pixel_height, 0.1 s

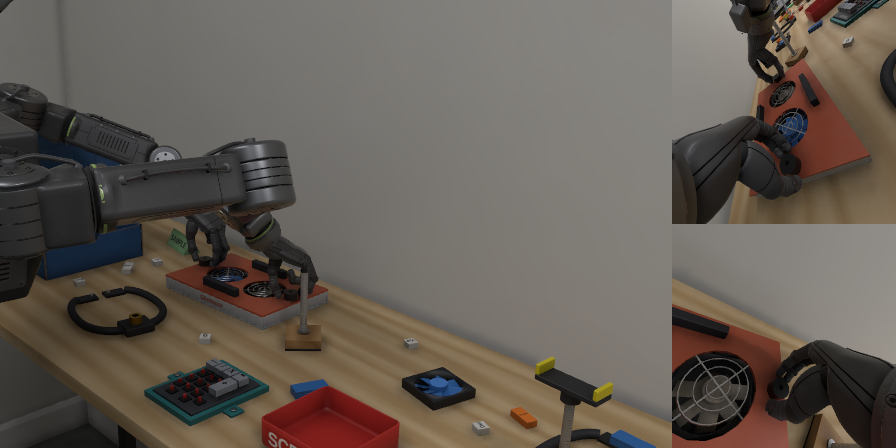R -66 586 1386, 0 100 0, 95 0 30, 30, tips 13 18 104, 20 61 105, 6 60 105, -8 33 55, -18 33 49. L -244 586 1544, -2 100 1, -91 -2 42, 31, tips 12 -18 104, 20 -61 105, 5 -61 105, -8 -34 56, -18 -33 49. Base. Camera 629, 1 31 95, 100 -3 0

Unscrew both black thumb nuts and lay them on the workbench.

R289290043499546500501t500499500i500500500m500500500r500500500l500500501 L204258043498559499501t500500500i500500500m500500499r500500500l500500500 B500500500
